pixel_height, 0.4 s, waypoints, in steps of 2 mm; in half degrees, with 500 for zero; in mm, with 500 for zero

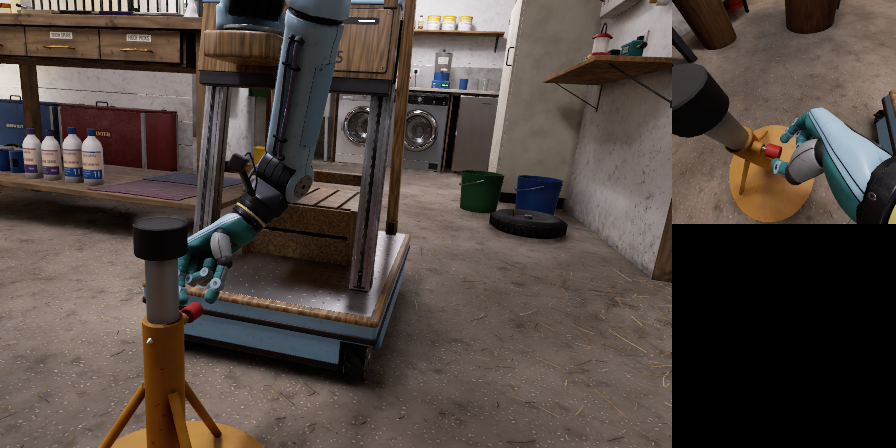R -189 279 628, 0 76 -65, -94 21 25, 16, tips 14 26 124, 15 70 125, 6 45 64, -10 42 57, -22 41 52. Camera 578, 2 24 97, 100 -7 0

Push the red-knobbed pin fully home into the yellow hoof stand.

R209240182500500500527t501480501i500520500m500498509r500498508l501497506
